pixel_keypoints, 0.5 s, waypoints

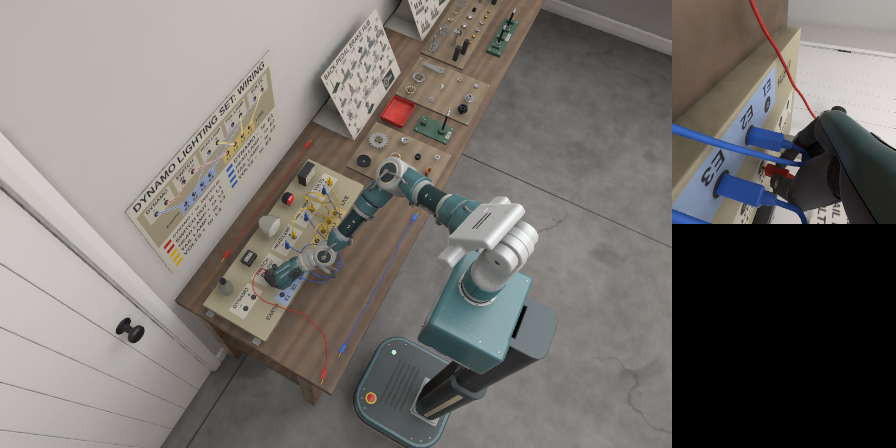R -218 165 1549, -76 -7 65, -45 78 -44, 0, tips 14 38 124, 16 58 125, 7 44 63, -10 43 57, -22 41 51. Base. Camera 1482, 2 -46 -89

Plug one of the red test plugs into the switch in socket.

R459583511436571511433578511t505532485i507467483m500501499r500500500l500500500 B500500500
